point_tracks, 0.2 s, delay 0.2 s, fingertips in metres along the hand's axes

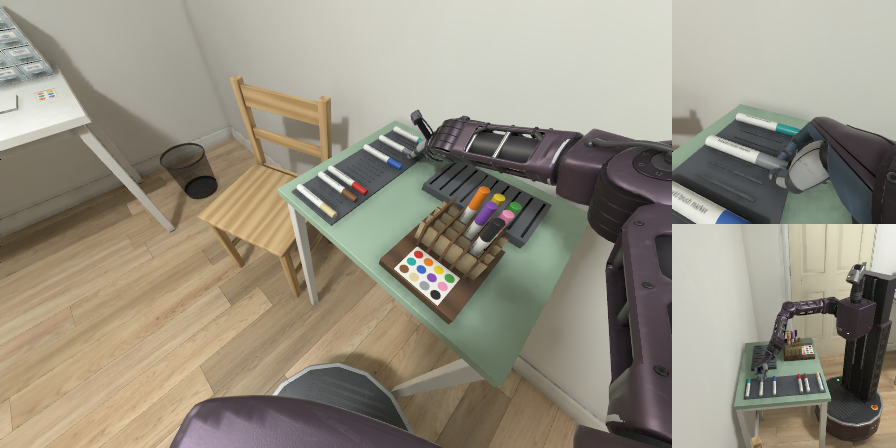R 207 -186 641, -41 16 90, 73 -54 43, 5, tips 13 27 104, 13 51 105, 5 37 57, -8 34 52, -17 32 47. Base. Camera 409, 0 -61 -79
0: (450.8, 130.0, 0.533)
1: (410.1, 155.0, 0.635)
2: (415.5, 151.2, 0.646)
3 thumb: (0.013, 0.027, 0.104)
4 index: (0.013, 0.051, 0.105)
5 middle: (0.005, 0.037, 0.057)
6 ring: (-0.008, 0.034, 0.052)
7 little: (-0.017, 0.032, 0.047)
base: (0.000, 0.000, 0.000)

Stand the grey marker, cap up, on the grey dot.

0: (455.2, 118.8, 0.508)
1: (413.4, 147.4, 0.612)
2: (417.9, 144.1, 0.620)
3 thumb: (0.013, 0.033, 0.102)
4 index: (0.014, 0.046, 0.103)
5 middle: (0.005, 0.037, 0.055)
6 ring: (-0.008, 0.034, 0.050)
7 little: (-0.017, 0.033, 0.045)
